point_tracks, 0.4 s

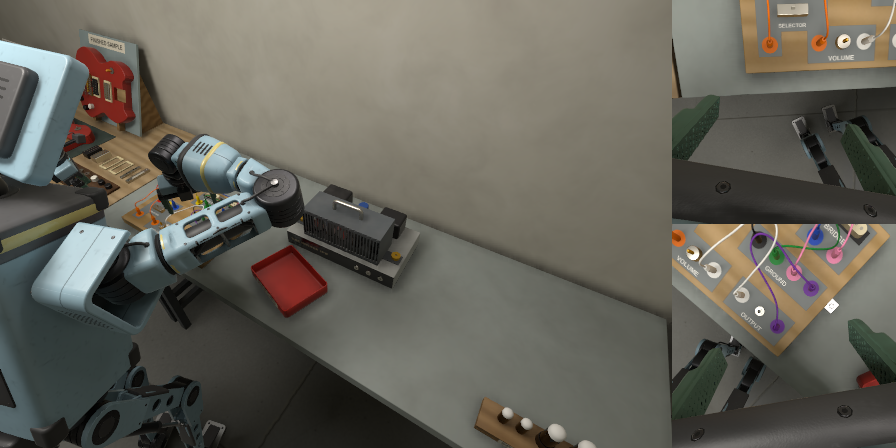R -412 -57 999, -9 52 85, 93 -26 26, 110. L -743 -105 1057, 21 56 80, 67 51 -54, 110. Base. Camera 864, -1 -72 -70
0: (179.6, 176.6, 0.897)
1: (167.7, 208.8, 0.982)
2: (214.5, 197.5, 1.016)
10: (56.6, 160.3, 0.961)
11: (96.7, 198.4, 1.022)
12: (83.9, 178.8, 1.092)
base: (0.000, 0.000, 0.000)

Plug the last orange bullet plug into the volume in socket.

done
